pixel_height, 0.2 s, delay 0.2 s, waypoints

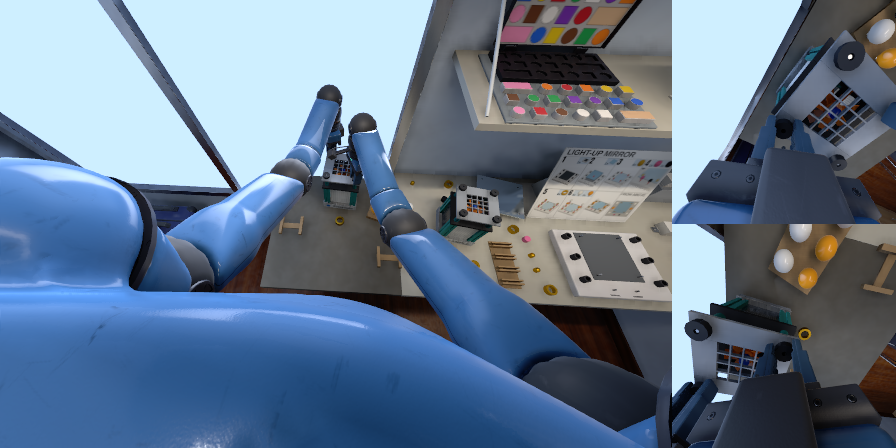R 72 662 522, -1 100 0, 32 0 -95, 24. L -19 663 648, 1 100 0, 31 0 -95, 24. Base. Camera 871, 0 89 45, 100 0 0

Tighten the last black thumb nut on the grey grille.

R355177209499595499494 L330151208500595501494 B500500500
